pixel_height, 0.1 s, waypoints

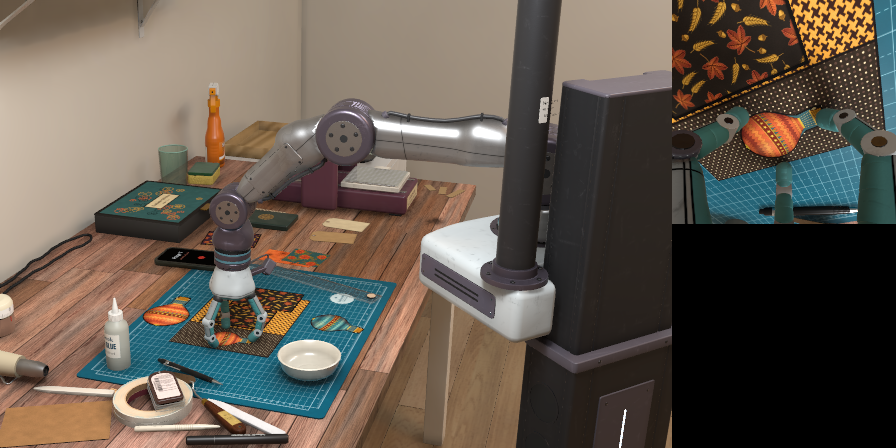R -162 726 1403, -3 100 1, 35 2 -94, 61, tips 0 -38 123, 30 18 123, -33 19 123. Camera 743, 1 35 94, 100 -2 0

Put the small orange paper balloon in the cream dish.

R239335015500498499501t500500500i502502501m500500500
